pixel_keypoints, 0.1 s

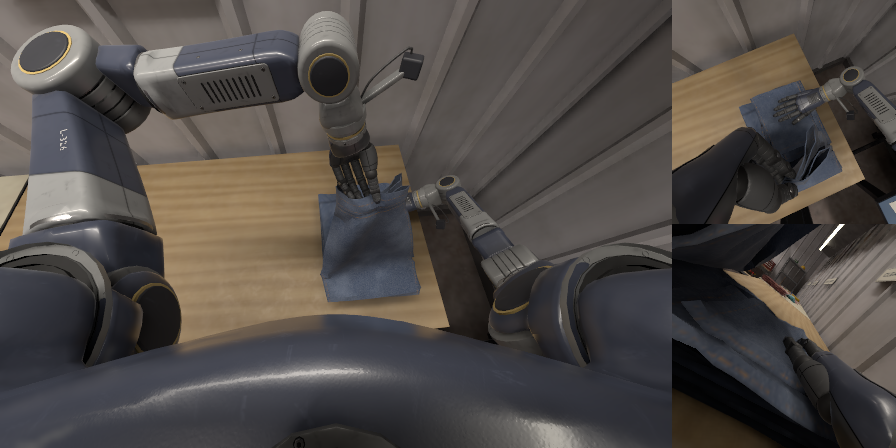R 164 -18 805, -36 40 84, -93 -10 -35, 30, tips 56 104 74, 29 144 95, 4 154 101, -18 145 97, -40 123 85. L 74 -58 433, 38 84 38, 9 38 -92, 2, tips 15 -33 126, 21 -51 126, 4 -50 127, -13 -48 122, -27 -48 109. Base. Head 0 66. Camera 1565, 0 -41 -91

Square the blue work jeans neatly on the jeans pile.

R563468500549493499539492504t500501500i499497504m503496505r500498502l500500500 L515361499538455505535451493t502479493i499511495m500508496r500501500l500500500 B500500500
